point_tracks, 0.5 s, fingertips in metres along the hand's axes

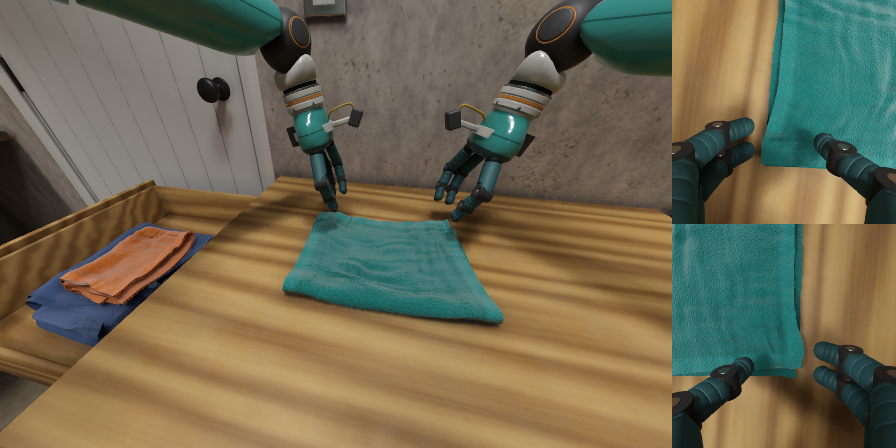R 203 -37 392, -30 79 53, 11 -52 85, 50, tips 0 -34 145, 12 33 146, -12 33 146. L -3 -55 420, 29 83 47, -13 52 -84, 49, tips 0 34 146, 12 -33 147, -12 -33 147. Base. Head 6 34. Camera 1060, 0 -83 -56
0: (497.9, 132.7, 0.328)
1: (458.1, 211.4, 0.362)
2: (445.0, 193.7, 0.421)
3 thumb: (0.000, -0.034, 0.145)
4 index: (0.012, 0.033, 0.146)
5 middle: (-0.012, 0.033, 0.146)
10: (312.0, 127.3, 0.364)
11: (331.0, 201.6, 0.391)
12: (335.9, 186.4, 0.450)
13 thumb: (0.000, 0.034, 0.146)
14 index: (0.012, -0.033, 0.147)
15 middle: (-0.012, -0.033, 0.147)
base: (0.000, 0.000, 0.000)
head: (0.101, 0.600)

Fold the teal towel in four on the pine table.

0: (483.7, 123.8, 0.335)
1: (459.3, 205.4, 0.364)
2: (434.4, 188.2, 0.422)
4 index: (0.012, 0.032, 0.146)
10: (325.6, 129.7, 0.316)
11: (354.9, 209.7, 0.353)
12: (344.3, 191.9, 0.411)
14 index: (0.012, -0.032, 0.147)
